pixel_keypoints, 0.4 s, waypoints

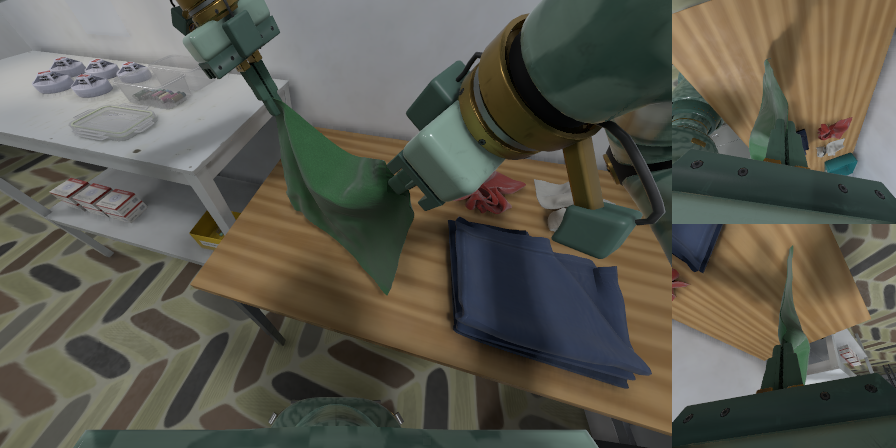R 77 -50 256, -21 16 96, -73 63 -26, 2. L -101 -196 370, 37 55 75, 66 -72 21, 2. Base. Head 0 52. Camera 1245, 0 -62 -79

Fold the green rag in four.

R648395787577452664569463671 L412249654459347623454356628 B500500500
